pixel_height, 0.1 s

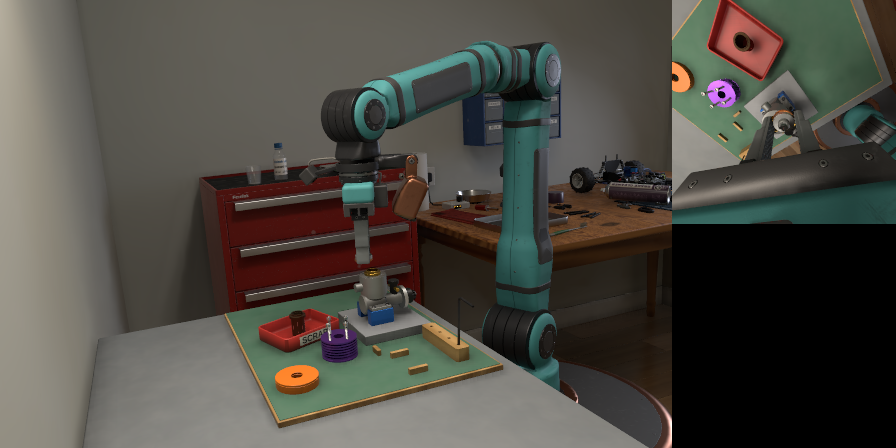R 27 239 905, -1 100 0, 8 0 100, 29. Camera 372, -2 20 98, 100 8 0

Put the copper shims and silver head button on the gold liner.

R371258127499500500497
